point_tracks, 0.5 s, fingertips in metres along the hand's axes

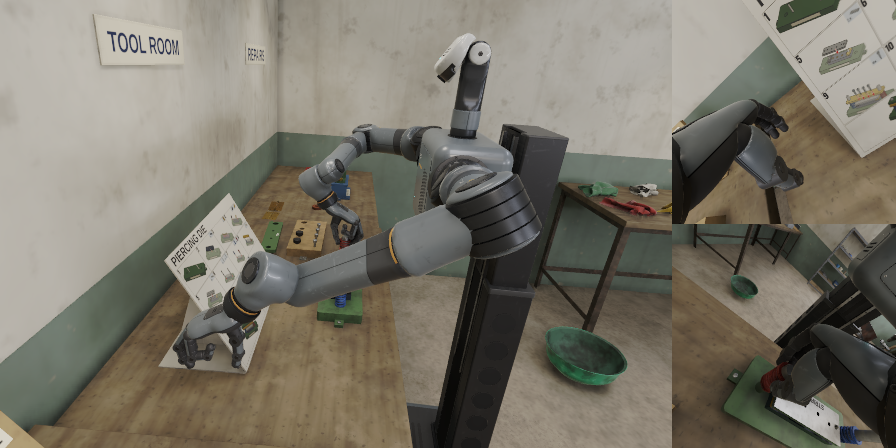R 29 53 1231, -6 92 38, 100 7 -2, 25, tips 17 25 124, 25 65 125, 6 67 125, -14 43 57. L -226 250 726, -6 92 38, 100 8 -3, 65, tips 17 -6 123, 27 -87 125, 6 -87 125, -13 -40 66. Base. Camera 633, 6 -92 -38
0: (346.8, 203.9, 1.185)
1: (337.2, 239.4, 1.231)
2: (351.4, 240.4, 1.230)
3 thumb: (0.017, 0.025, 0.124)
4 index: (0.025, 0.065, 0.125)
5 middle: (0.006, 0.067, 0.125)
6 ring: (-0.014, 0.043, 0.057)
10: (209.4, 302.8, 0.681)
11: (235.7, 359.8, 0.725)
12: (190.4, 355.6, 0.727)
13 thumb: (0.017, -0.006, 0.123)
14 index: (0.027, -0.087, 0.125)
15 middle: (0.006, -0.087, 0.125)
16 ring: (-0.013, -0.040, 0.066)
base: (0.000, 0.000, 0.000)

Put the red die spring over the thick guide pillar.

0: (346.3, 215.7, 1.200)
1: (339.0, 250.5, 1.246)
2: (348.3, 251.2, 1.245)
3 thumb: (0.019, 0.044, 0.118)
4 index: (0.024, 0.055, 0.122)
5 middle: (0.006, 0.057, 0.121)
6 ring: (-0.013, 0.043, 0.057)
10: (209.3, 302.9, 0.681)
11: (235.6, 359.8, 0.725)
12: (190.3, 355.7, 0.727)
15 middle: (0.006, -0.088, 0.124)
